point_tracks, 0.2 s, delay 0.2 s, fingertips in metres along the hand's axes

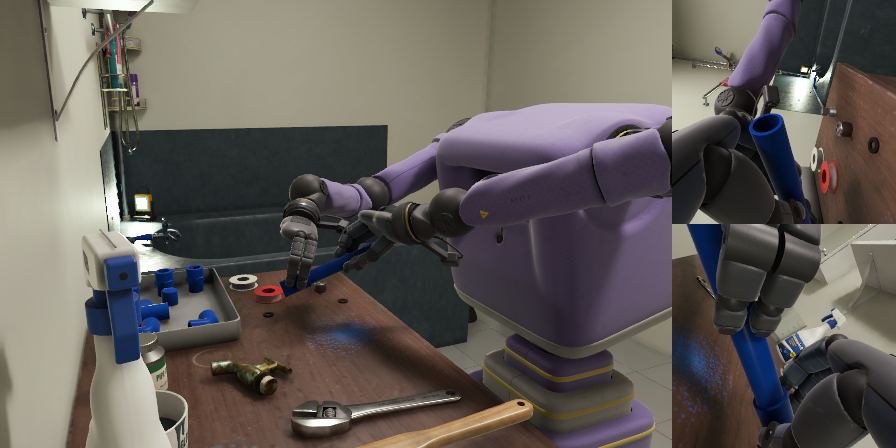R -64 90 836, -21 95 -24, 9 -22 -97, 19, tips 17 21 105, 26 55 107, 7 55 107. L 20 58 849, -72 67 18, 30 54 -78, 14, tips 14 -24 105, 26 -53 106, 7 -53 106. Camera 1172, 0 -97 -23
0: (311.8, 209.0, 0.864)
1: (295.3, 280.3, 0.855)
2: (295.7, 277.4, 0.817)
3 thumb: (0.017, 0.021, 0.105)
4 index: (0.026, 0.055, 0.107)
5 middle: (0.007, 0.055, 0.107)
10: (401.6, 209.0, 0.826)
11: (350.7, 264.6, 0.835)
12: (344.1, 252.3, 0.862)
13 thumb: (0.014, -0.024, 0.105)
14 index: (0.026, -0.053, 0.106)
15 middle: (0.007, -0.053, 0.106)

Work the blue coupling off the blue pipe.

0: (310.4, 209.2, 0.865)
1: (294.1, 280.0, 0.848)
2: (294.4, 278.2, 0.824)
3 thumb: (0.024, 0.068, 0.077)
4 index: (0.026, 0.022, 0.085)
5 middle: (0.007, 0.034, 0.097)
10: (403.2, 208.3, 0.826)
11: (350.9, 261.4, 0.841)
12: (347.0, 254.1, 0.857)
13 thumb: (0.019, -0.063, 0.085)
14 index: (0.026, -0.025, 0.089)
15 middle: (0.007, -0.035, 0.098)
